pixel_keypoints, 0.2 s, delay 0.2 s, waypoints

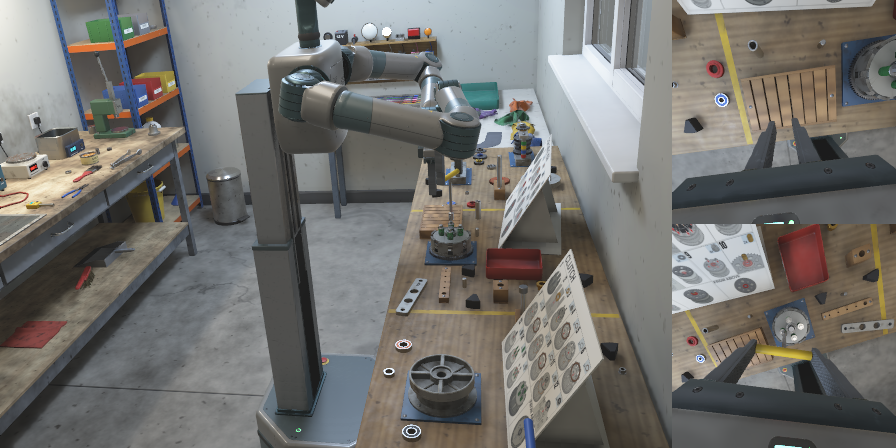R 352 -150 2001, 10 91 41, -62 37 -69, 99. L 339 -120 2264, 10 91 40, -19 41 -89, 29. Base. Camera 953, -10 -91 -40

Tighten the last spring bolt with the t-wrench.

R611370496610416500613435492 L594399499595451500596444500 B500500500
